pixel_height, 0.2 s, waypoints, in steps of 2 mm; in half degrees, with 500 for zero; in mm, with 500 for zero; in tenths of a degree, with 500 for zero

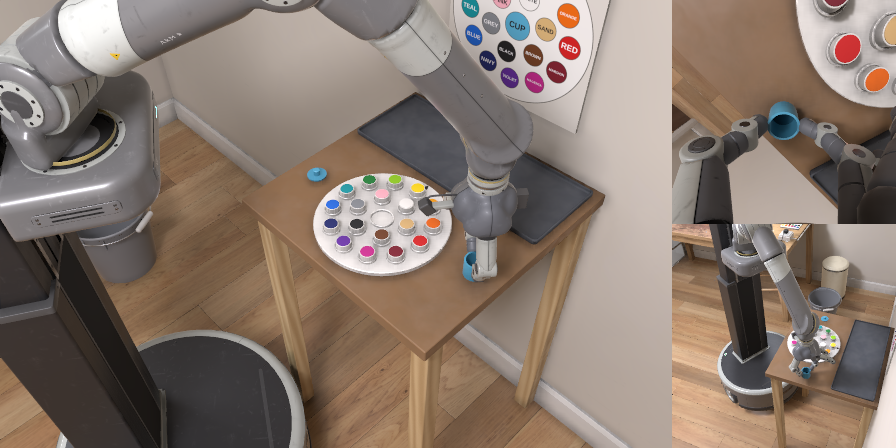R 183 844 716, 0 100 2, -3 -2 100, 35, tips 0 -31 176, 30 121 159, 0 28 178, -30 121 160. Base. Camera 1687, -5 72 69, 100 7 0

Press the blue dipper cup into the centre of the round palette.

R475256422500500500484t500509498i500492506m500487496r500492506 B500500500
